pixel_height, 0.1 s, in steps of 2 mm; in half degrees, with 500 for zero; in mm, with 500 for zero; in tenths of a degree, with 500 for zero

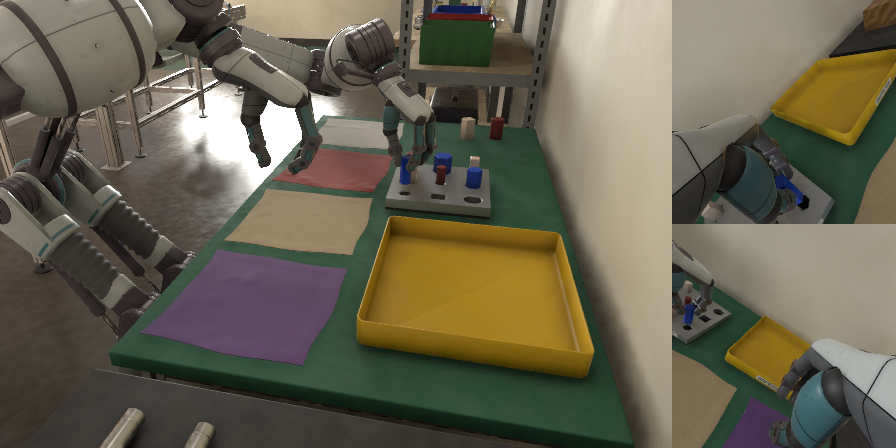R -87 292 774, 0 100 1, 97 0 -23, 33, tips 21 32 153, 30 84 154, 6 85 155. L 146 400 1039, 0 100 -4, -77 2 63, 10, tips 22 -41 153, 31 -75 155, 6 -68 154. Base. Camera 1303, 0 47 88, 100 0 0

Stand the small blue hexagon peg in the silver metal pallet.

R280156506500500500499t500500500i500501500m500500500 L405165445500500500490t502488496i499510496m500503499
